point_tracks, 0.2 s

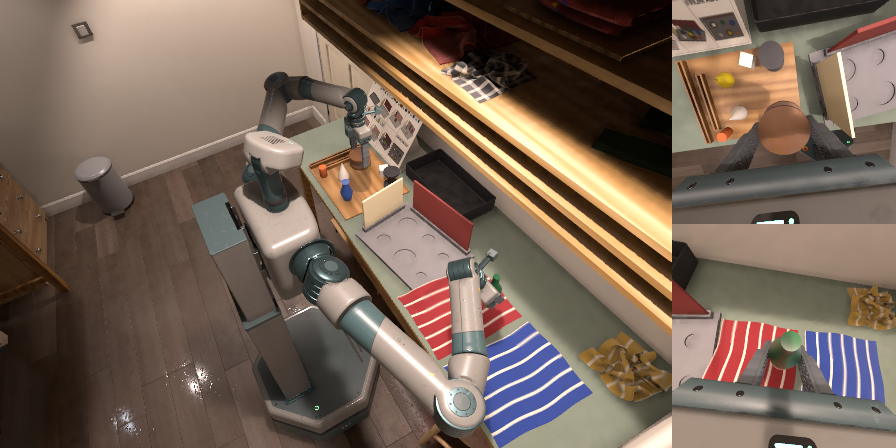R 483 210 1274, 59 32 74, 44 65 -63, 47. L 95 -261 1643, 11 65 75, 43 65 -63, 83. Base. Camera 1318, -11 -65 -75
0: (479.6, 283.2, 1.185)
1: (485.3, 283.6, 1.295)
2: (500.0, 299.9, 1.253)
10: (356.8, 132.1, 1.553)
11: (365.2, 164.1, 1.610)
12: (353.0, 149.9, 1.675)
base: (0.000, 0.000, 0.000)

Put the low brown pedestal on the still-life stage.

0: (479.7, 283.2, 1.185)
1: (486.0, 284.3, 1.293)
2: (499.3, 299.1, 1.255)
10: (362.0, 137.9, 1.502)
11: (370.0, 170.3, 1.562)
12: (358.1, 156.5, 1.622)
